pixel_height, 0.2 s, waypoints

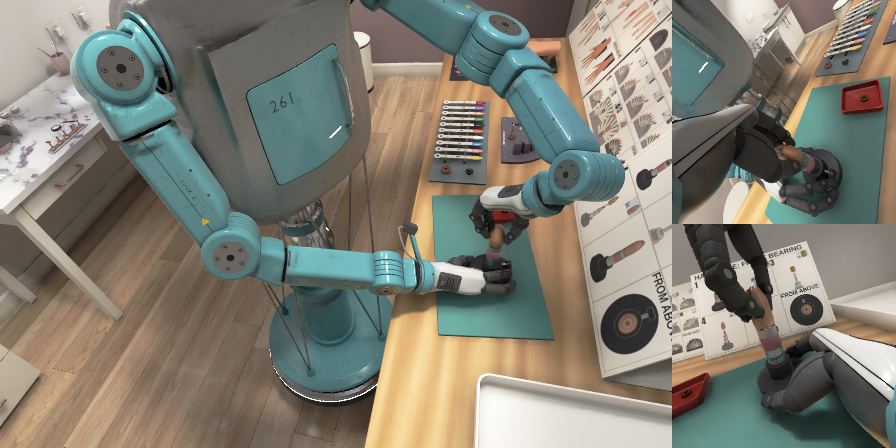R 203 698 518, 62 51 59, 73 -10 -67, 67, tips 17 14 125, 22 91 128, 5 101 126. L 213 592 513, -1 100 0, 73 0 -69, 19, tips 16 -28 125, 25 -62 126, 7 -62 125. Base. Camera 719, -10 71 69, 99 14 0

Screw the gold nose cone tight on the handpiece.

R484267020501500501485t503530493i496491500m502478500 L497233126500525499485t501486497i498508497m500505498
